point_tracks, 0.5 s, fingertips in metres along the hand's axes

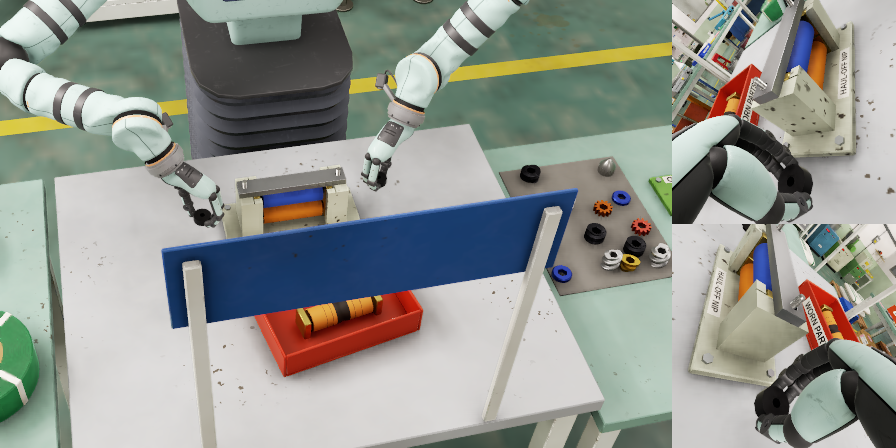R -226 -15 1632, -5 68 73, 92 31 -22, 21, tips 13 22 104, 18 57 105, 3 55 105. L 74 -83 1711, -5 67 74, 55 -60 58, 22, tips 12 -20 104, 18 -55 105, 3 -55 105. Base. Camera 1263, 5 -67 -74
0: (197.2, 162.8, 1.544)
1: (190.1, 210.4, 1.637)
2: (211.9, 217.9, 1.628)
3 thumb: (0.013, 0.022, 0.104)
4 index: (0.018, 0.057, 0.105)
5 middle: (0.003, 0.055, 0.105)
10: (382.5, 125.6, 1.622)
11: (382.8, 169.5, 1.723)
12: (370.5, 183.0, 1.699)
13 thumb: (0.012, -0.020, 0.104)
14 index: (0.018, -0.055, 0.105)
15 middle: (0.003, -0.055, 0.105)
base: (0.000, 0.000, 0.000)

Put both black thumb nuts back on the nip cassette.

0: (211.4, 116.3, 1.485)
1: (207.0, 169.9, 1.576)
2: (222.1, 174.0, 1.571)
3 thumb: (0.015, 0.040, 0.099)
4 index: (0.017, 0.044, 0.102)
5 middle: (0.003, 0.049, 0.103)
10: (370.3, 88.8, 1.543)
11: (368.6, 139.1, 1.640)
12: (361.0, 148.4, 1.624)
13 thumb: (0.014, -0.039, 0.098)
14 index: (0.017, -0.043, 0.101)
15 middle: (0.004, -0.048, 0.103)
